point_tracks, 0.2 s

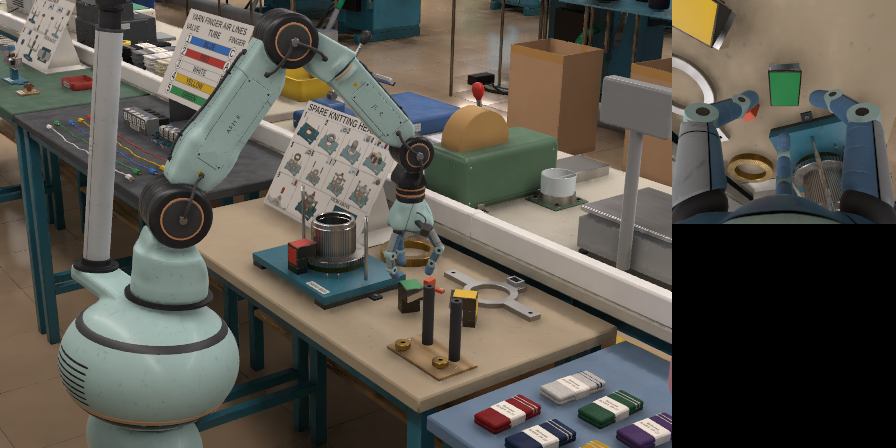R 152 89 2145, 1 93 36, -97 -8 23, 66, tips 0 -41 147, 35 20 147, -35 20 147. Base. Camera 937, 0 -94 -35
0: (409.2, 211.5, 2.102)
1: (428.7, 267.6, 2.136)
2: (387.9, 264.1, 2.155)
3: (0.000, -0.041, 0.147)
4: (0.035, 0.020, 0.147)
5: (-0.035, 0.020, 0.147)
base: (0.000, 0.000, 0.000)

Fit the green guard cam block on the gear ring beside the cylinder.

0: (408.4, 220.7, 2.110)
1: (427.6, 276.5, 2.143)
2: (387.6, 272.9, 2.162)
3: (0.000, -0.040, 0.147)
4: (0.034, 0.020, 0.147)
5: (-0.034, 0.019, 0.147)
